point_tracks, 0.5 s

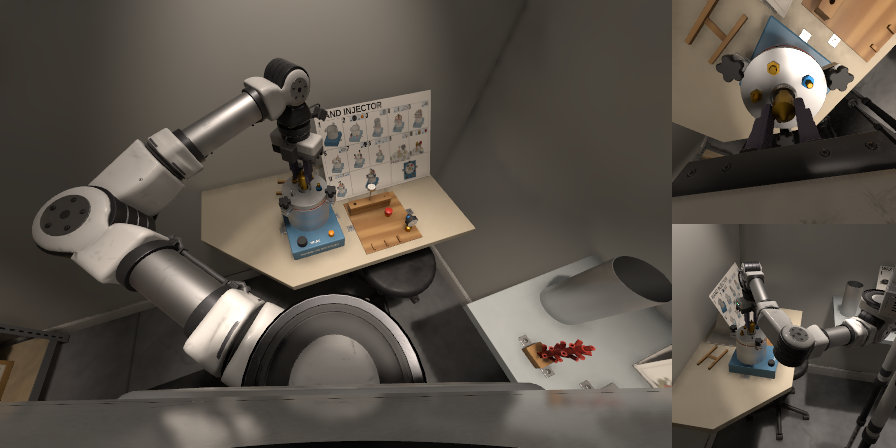R -88 -127 590, 0 58 82, 90 35 -25, 27. Base. Head -1 55. Camera 624, 0 -57 -82
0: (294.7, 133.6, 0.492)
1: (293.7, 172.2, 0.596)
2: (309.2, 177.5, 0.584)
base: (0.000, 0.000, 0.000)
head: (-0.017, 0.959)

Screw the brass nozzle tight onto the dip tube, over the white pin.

0: (294.7, 133.6, 0.492)
1: (291.1, 171.6, 0.597)
2: (312.0, 178.0, 0.583)
head: (-0.018, 0.959)
